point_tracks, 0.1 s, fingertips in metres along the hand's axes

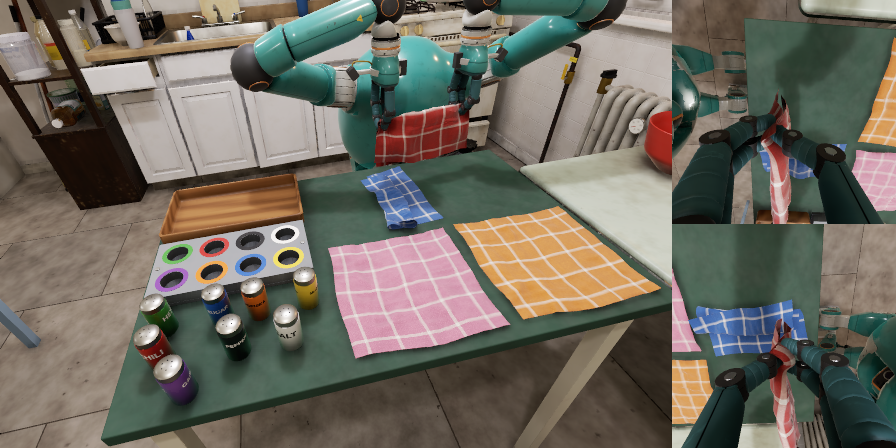R 111 -236 806, 6 79 61, -21 -59 78, 0, tips 0 -5 146, 12 5 148, -12 3 145. L 305 -269 828, 7 79 61, 21 59 -78, 0, tips 0 -6 141, 12 -17 145, -12 -17 144. Base. Camera 480, -6 -79 -61
0: (384.3, 66.7, 0.732)
1: (384.3, 123.2, 0.798)
2: (381.6, 120.1, 0.813)
3 thumb: (0.000, -0.005, 0.146)
4 index: (0.012, 0.005, 0.148)
5 middle: (-0.012, 0.003, 0.145)
10: (471.4, 55.7, 0.755)
11: (464.8, 111.6, 0.820)
12: (460.5, 108.8, 0.836)
13 thumb: (0.000, -0.006, 0.141)
14 index: (0.012, -0.017, 0.145)
15 middle: (-0.012, -0.017, 0.144)
base: (0.000, 0.000, 0.000)

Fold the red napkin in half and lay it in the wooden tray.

0: (373.4, 66.2, 0.739)
1: (374.1, 122.2, 0.806)
2: (371.7, 119.1, 0.821)
3 thumb: (0.000, 0.026, 0.124)
4 index: (0.012, -0.021, 0.132)
5 middle: (-0.012, -0.019, 0.133)
10: (460.4, 55.7, 0.761)
11: (454.6, 111.1, 0.827)
12: (450.6, 108.3, 0.842)
13 thumb: (0.000, -0.025, 0.127)
14 index: (0.012, 0.003, 0.137)
15 middle: (-0.012, 0.000, 0.137)
